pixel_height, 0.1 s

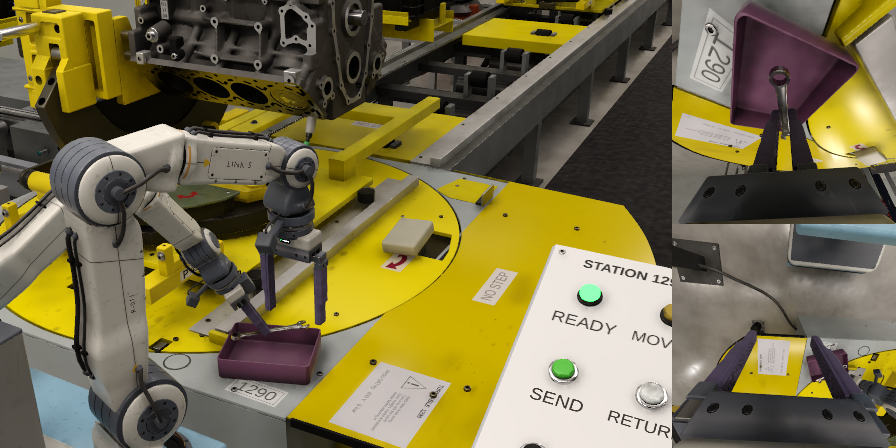R -71 658 1092, 0 100 0, -87 0 49, 80. L -166 945 1491, 47 87 15, -31 1 95, 12. Camera 1032, 0 42 91, 100 1 0

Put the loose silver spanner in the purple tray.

R294308374 L263336064500500500488
